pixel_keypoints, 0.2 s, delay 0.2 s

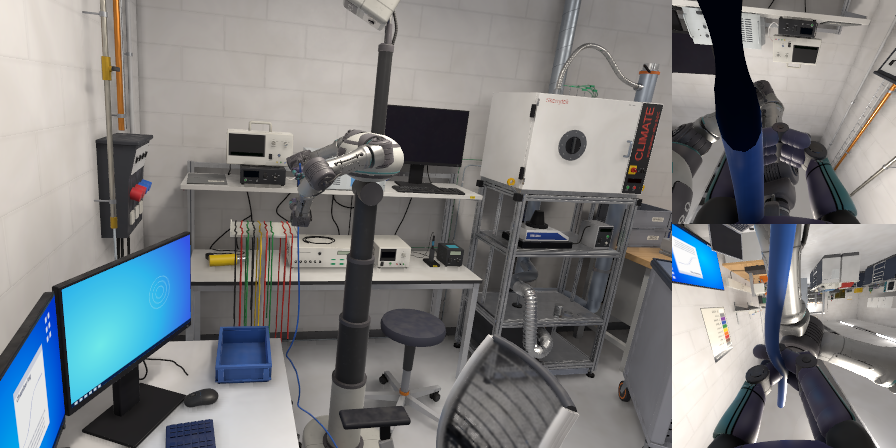R -124 -166 1633, 18 43 -88, 98 3 21, 0, tips 0 16 84, 8 -17 87, -8 -15 88. L -159 -95 1785, -19 -44 88, -98 -2 -22, 0, tips 0 -16 72, 8 10 72, -8 10 72. Camera 1756, 8 -96 -26

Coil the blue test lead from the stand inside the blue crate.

R461413500462429500467429500t500511489i500489490m500487487 L462481500456462500461462500t500497497i500504492m500504492
